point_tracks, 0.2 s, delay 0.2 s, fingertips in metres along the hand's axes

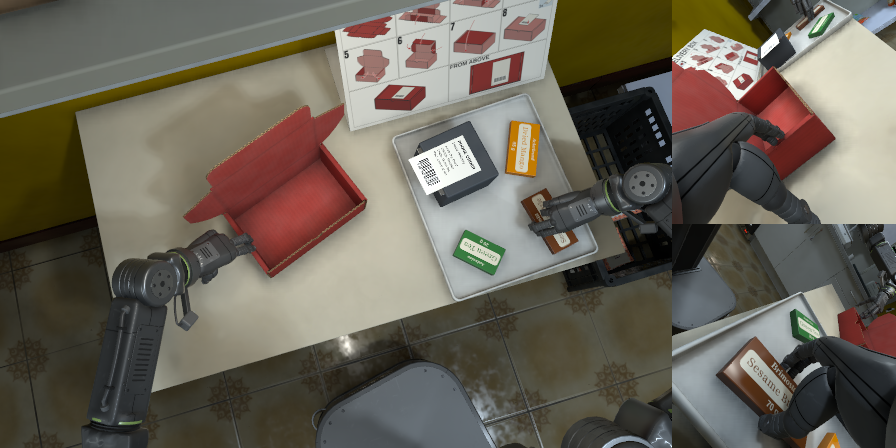R 417 -8 1056, -9 2 100, -89 45 -9, 50, tips 13 9 104, 20 72 105, 5 72 105, -8 34 53, -17 32 49. L -194 69 974, 0 20 98, -78 62 -12, 81, tips 13 10 103, 20 -89 104, 5 -90 105, -9 -34 55, -18 -33 50. Base. Camera 1052, 0 -21 -98
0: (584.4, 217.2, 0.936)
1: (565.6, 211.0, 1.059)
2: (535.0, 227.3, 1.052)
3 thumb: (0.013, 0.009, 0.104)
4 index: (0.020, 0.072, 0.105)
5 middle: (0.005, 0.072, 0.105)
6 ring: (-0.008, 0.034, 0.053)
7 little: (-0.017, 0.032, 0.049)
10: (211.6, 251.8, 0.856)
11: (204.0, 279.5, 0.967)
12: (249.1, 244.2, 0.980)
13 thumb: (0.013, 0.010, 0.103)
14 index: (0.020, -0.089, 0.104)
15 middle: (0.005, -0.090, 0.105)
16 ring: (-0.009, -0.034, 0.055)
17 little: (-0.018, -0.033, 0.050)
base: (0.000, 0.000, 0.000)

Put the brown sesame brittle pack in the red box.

0: (603.9, 207.5, 0.869)
1: (578.0, 203.9, 0.991)
2: (552.2, 217.6, 0.985)
3 thumb: (0.015, 0.031, 0.100)
4 index: (0.019, 0.059, 0.104)
5 middle: (0.005, 0.061, 0.103)
6 ring: (-0.008, 0.034, 0.051)
7 little: (-0.017, 0.032, 0.046)
10: (212.1, 251.7, 0.858)
11: (204.1, 279.7, 0.969)
12: (249.3, 244.6, 0.982)
13 thumb: (0.013, 0.010, 0.104)
14 index: (0.019, -0.089, 0.104)
17 little: (-0.017, -0.033, 0.050)
